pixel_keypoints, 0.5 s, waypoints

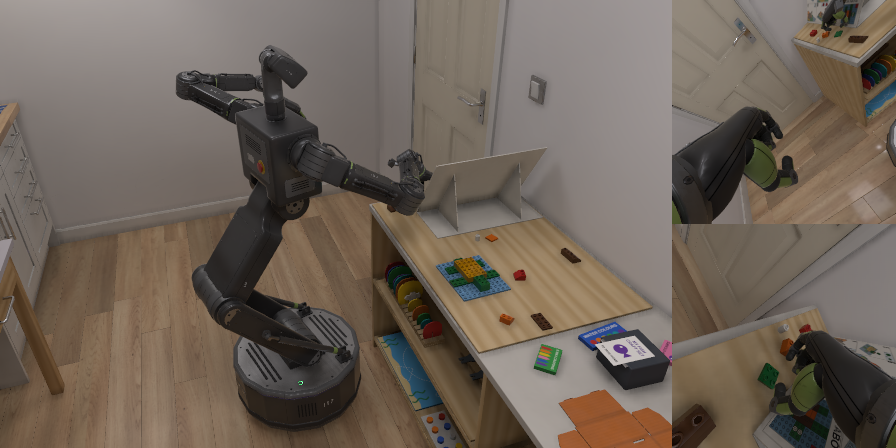R 362 -98 2195, 20 91 38, 72 -39 57, 24, tips 17 20 106, 17 74 108, 7 44 74, -10 40 66, -21 39 60. L -179 -399 2357, 5 85 53, -99 12 -9, 18, tips 17 -24 106, 17 -70 108, 7 -44 74, -10 -40 66, -21 -39 59. Base. Camera 1118, -5 -85 -52

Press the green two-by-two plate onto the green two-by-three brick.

R588417500587465499596457502t499500501i500500499m500500500r500501500l500500500 L454314500453356501460355500t500500501i500500500m500500500r500500500l500500500 B500500500
